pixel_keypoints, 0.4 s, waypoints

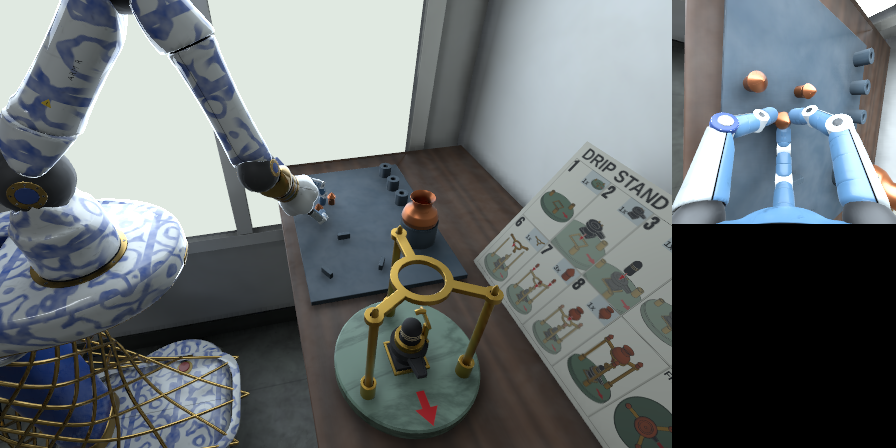R -41 -38 886, 38 22 90, 92 -14 -36, 14, tips 0 -17 145, 12 7 144, -12 7 144. Base. Camera 574, -1 -77 -64

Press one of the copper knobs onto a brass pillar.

R457435474478461474486459479t500514492i482489488m518490488 B500500500
